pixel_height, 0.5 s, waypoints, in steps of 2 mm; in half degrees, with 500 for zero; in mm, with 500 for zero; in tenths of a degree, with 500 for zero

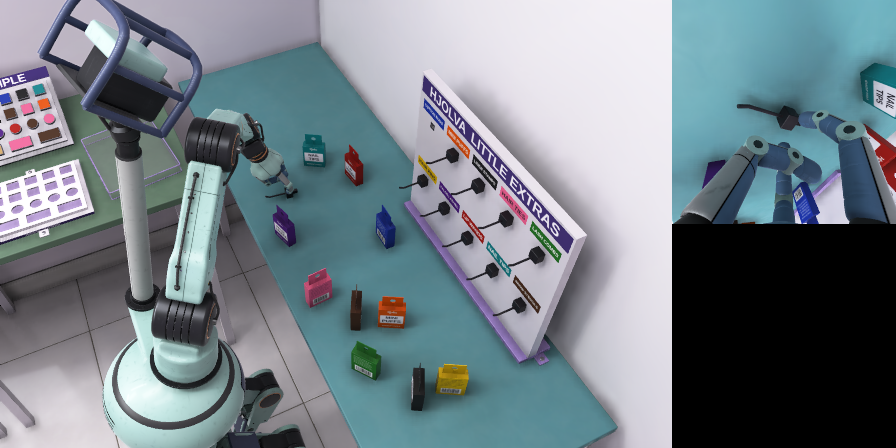R -189 1365 1297, 32 94 11, 90 -34 28, 40, tips 0 28 103, 24 14 147, -24 14 147. Base. Camera 2231, -2 76 64, 100 2 0

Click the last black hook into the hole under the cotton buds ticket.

R282192418500500500501t500500500i500500500m499500500
